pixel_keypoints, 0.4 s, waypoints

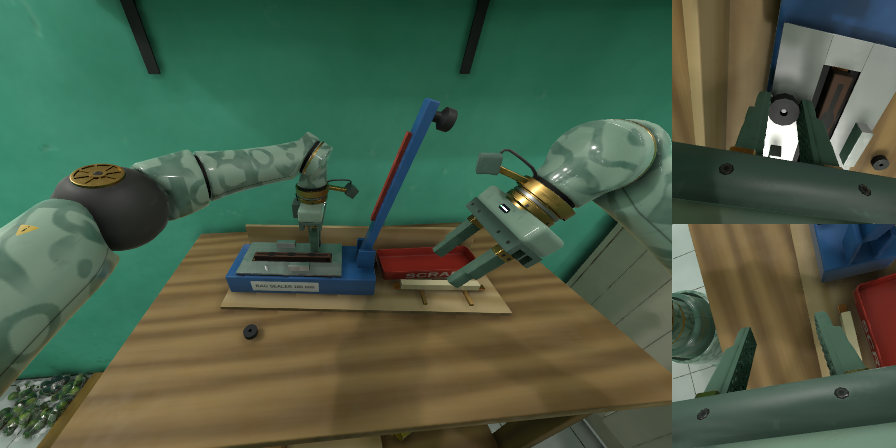R 179 61 353, -58 66 48, 4 -57 82, 55. L -50 44 550, 0 83 56, -6 56 -82, 25. Base. Head 1 34. Camera 434, 0 -83 -56

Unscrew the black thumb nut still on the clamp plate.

R686479500 L476461499482528525476523477 B500500500
